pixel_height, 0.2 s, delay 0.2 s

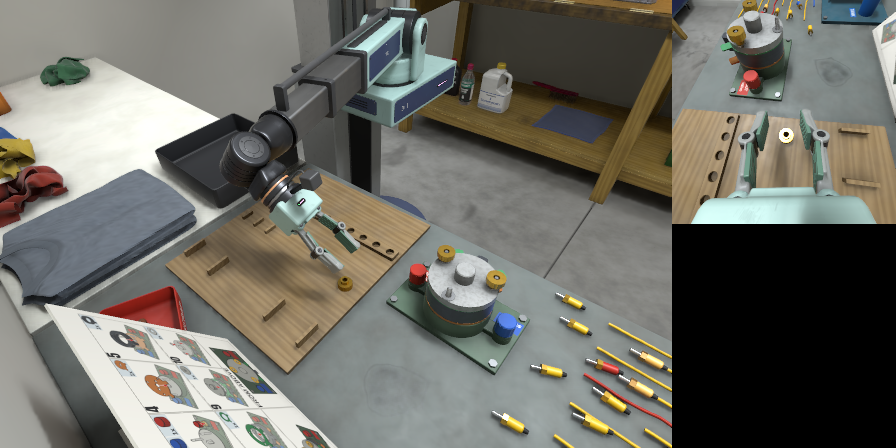R -20 488 454, 68 59 -44, -55 1 -84, 41. Camera 581, -4 68 74, 100 6 0

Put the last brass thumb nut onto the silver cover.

R341267057498499500500
